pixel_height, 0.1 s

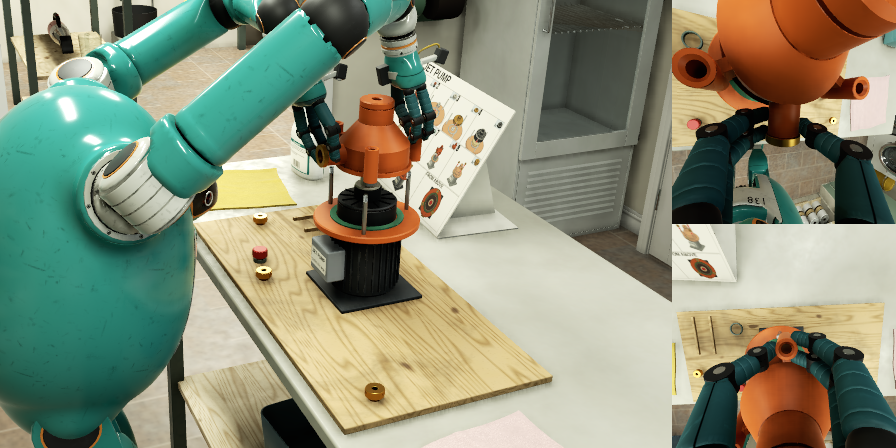R 152 509 1505, 23 97 9, 42 -1 -91, 11, tips 0 -14 145, 12 15 147, -12 13 146. L 7 529 1437, 37 92 -15, 40 -31 -86, 26, tips 0 21 145, 12 -21 146, -12 -23 146. Base. Camera 813, 2 42 91, 100 -4 0

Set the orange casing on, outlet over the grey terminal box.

R409133295501500499489t500531482i500474487m500478490 L322156274500500501485t500470485i500525489m500526490 B500500500
